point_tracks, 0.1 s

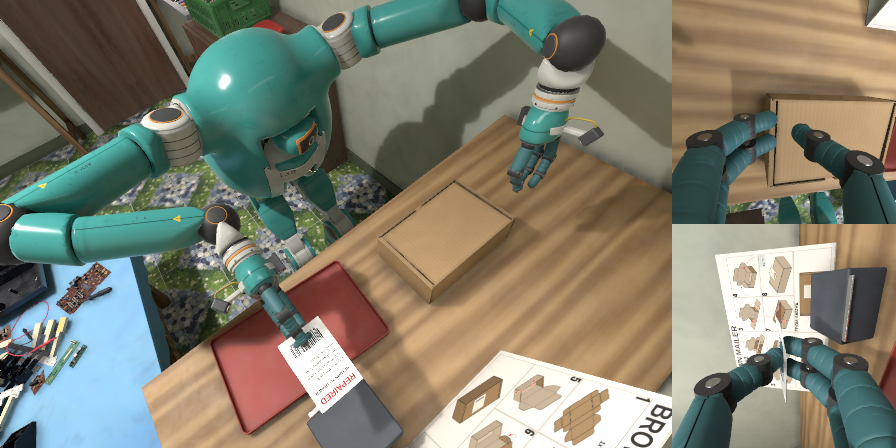R -55 175 509, 62 74 -24, -5 34 94, 0, tips 0 -7 145, 12 5 145, -12 4 146. L 357 -82 627, 7 75 66, -80 43 -41, 13, tips 0 16 146, 12 -14 146, -12 -14 146. Base. Camera 1523, -16 -56 -81
0: (255.5, 275.4, 0.537)
1: (299.2, 336.0, 0.499)
2: (299.8, 336.3, 0.518)
3: (0.000, -0.007, 0.145)
4: (0.012, 0.005, 0.145)
5: (-0.012, 0.004, 0.146)
10: (544.5, 119.6, 0.548)
11: (517.5, 183.2, 0.620)
12: (527.3, 176.7, 0.633)
13: (0.000, 0.016, 0.146)
14: (0.012, -0.014, 0.146)
15: (-0.012, -0.014, 0.146)
base: (0.000, 0.000, 0.000)

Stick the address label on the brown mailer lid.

0: (278.3, 247.1, 0.552)
1: (321.9, 304.5, 0.515)
2: (321.7, 305.8, 0.534)
3: (0.000, 0.015, 0.131)
4: (0.012, -0.010, 0.137)
5: (-0.012, -0.014, 0.136)
10: (544.8, 120.4, 0.548)
11: (517.6, 183.7, 0.621)
12: (527.5, 177.1, 0.634)
14: (0.012, -0.014, 0.147)
15: (-0.012, -0.015, 0.147)
